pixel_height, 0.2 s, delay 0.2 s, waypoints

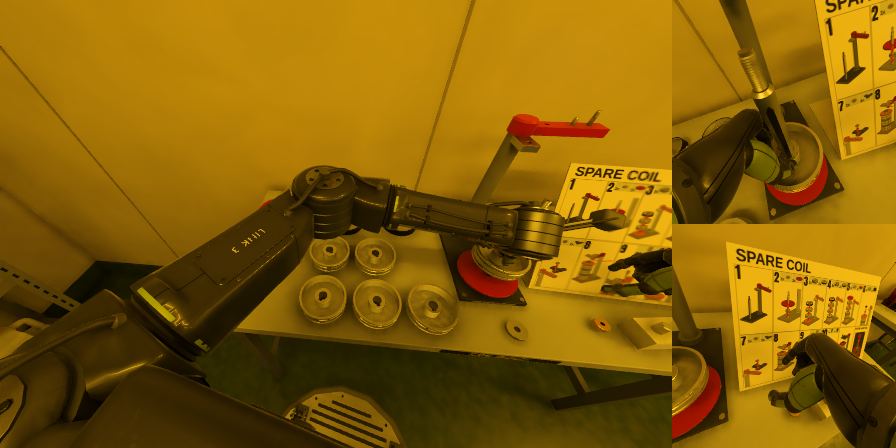R 536 380 230, -21 91 35, 71 -10 70, 29, tips 15 16 124, 15 77 126, 6 43 74, -10 41 66, -22 40 59. L 372 406 308, 41 91 -3, -9 0 -100, 16, tips 15 -26 124, 16 -70 125, 7 -45 63, -10 -43 56, -22 -42 51. Base. Head 17 45. Camera 514, 0 71 70, 100 0 0

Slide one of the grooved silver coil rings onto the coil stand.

R614277134499500501501t500500500i500500500m500500499r500500500l500500499 L490264060500500500486t503479494i502520494m500500500r500500500l501502501 B500500500
